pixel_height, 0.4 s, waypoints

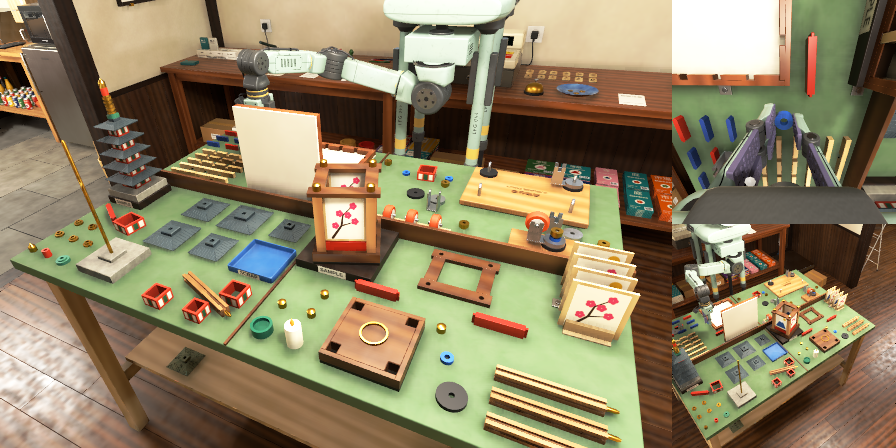R -254 533 1265, -1 100 0, -43 0 -90, 21. Base. Camera 642, -3 56 83, 100 5 0

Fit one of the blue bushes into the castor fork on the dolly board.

R307145115500500499493
